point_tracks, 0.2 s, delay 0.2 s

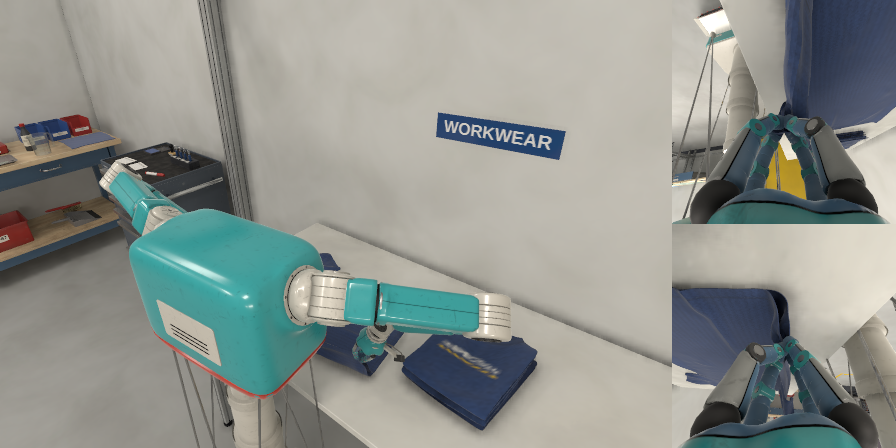R 77 388 1209, -26 69 68, -96 -8 -28, 0, tips 0 -2 121, 8 0 128, 0 11 127, -6 0 127. L -359 217 1416, 45 88 17, 13 -26 96, 2, tips 0 7 123, 5 0 123, 0 -9 125, -10 0 124. Base. Camera 1014, -4 -88 -48
0: (374.5, 334.5, 1.128)
1: (364.5, 355.2, 1.212)
2: (358.1, 355.3, 1.206)
3: (0.000, -0.002, 0.121)
4: (0.008, 0.000, 0.128)
5: (0.000, 0.011, 0.127)
6: (-0.006, 0.000, 0.127)
10: (213.4, 255.8, 1.395)
11: (232.0, 284.7, 1.427)
12: (229.6, 287.2, 1.406)
13: (0.000, 0.007, 0.123)
14: (0.005, 0.000, 0.123)
15: (0.000, -0.009, 0.125)
16: (-0.010, 0.000, 0.124)
base: (0.000, 0.000, 0.000)

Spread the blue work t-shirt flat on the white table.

0: (368.3, 343.1, 1.107)
1: (358.9, 363.3, 1.191)
2: (352.4, 363.5, 1.186)
3: (0.000, 0.018, 0.106)
4: (-0.035, 0.000, 0.094)
5: (0.000, -0.028, 0.093)
6: (0.034, 0.000, 0.094)
10: (196.5, 271.1, 1.366)
11: (218.6, 299.3, 1.388)
12: (216.3, 301.4, 1.368)
13: (0.000, -0.017, 0.105)
14: (-0.027, 0.000, 0.095)
15: (0.000, 0.026, 0.095)
16: (0.023, 0.000, 0.097)
